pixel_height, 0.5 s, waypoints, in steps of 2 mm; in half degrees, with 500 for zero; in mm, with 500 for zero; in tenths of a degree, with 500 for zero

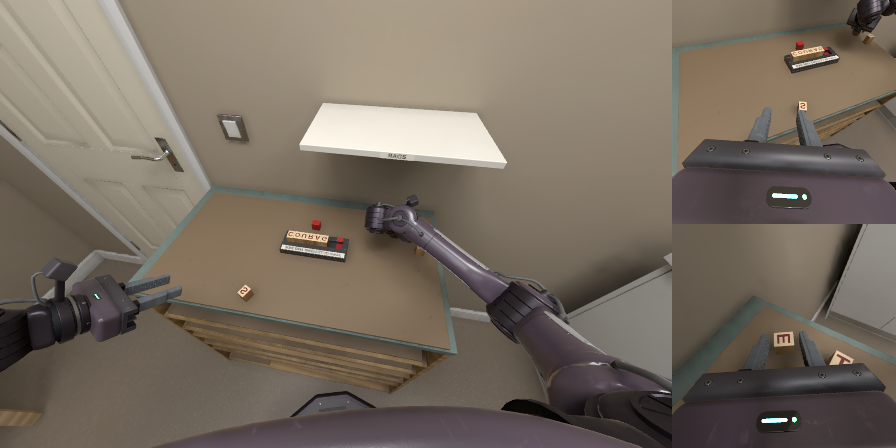R 268 556 493, 74 57 35, 43 0 -90, 43. L -348 431 220, 47 58 67, 82 0 -57, 36. Base. Camera 1479, 0 74 68, 100 0 0

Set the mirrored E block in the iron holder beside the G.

R415228460500500500480 L167285524 B500500500
